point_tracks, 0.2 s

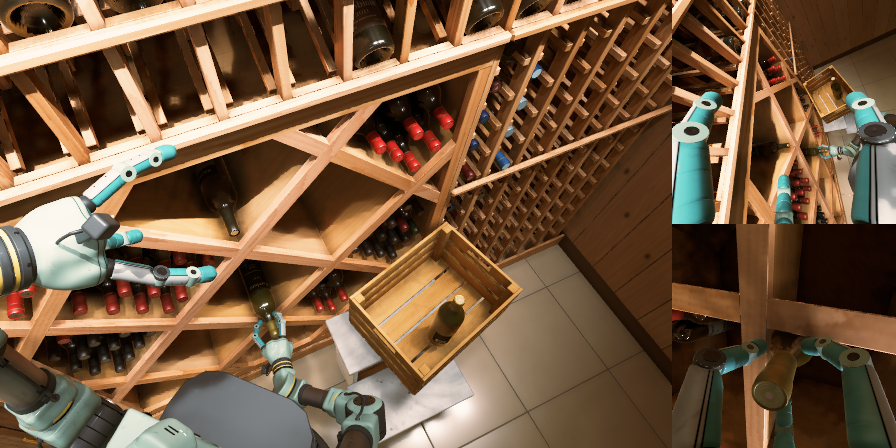R -207 310 1415, -31 -66 69, -42 -55 -72, 45, tips 0 -30 146, 27 15 146, -27 16 147. L -200 -2 525, 58 -21 79, 64 71 -29, 142, tips 0 82 147, 71 -41 147, -71 -41 147. Camera 1613, -1 -52 -85
0: (277.9, 353.3, 1.333)
1: (275.0, 324.9, 1.439)
2: (264.1, 316.6, 1.392)
3: (0.000, -0.030, 0.146)
4: (0.027, 0.015, 0.146)
5: (-0.027, 0.016, 0.147)
10: (55.2, 247.2, 0.431)
11: (203.3, 272.7, 0.502)
12: (129.4, 174.6, 0.549)
13: (0.000, 0.082, 0.147)
14: (0.071, -0.041, 0.147)
15: (-0.071, -0.041, 0.147)

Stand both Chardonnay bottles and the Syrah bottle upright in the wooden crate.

0: (277.8, 353.2, 1.330)
1: (273.1, 323.5, 1.429)
2: (265.8, 317.9, 1.397)
3: (0.000, -0.019, 0.146)
4: (0.016, 0.010, 0.146)
5: (-0.016, 0.009, 0.147)
10: (55.0, 247.2, 0.431)
11: (203.1, 272.7, 0.502)
12: (129.2, 174.6, 0.549)
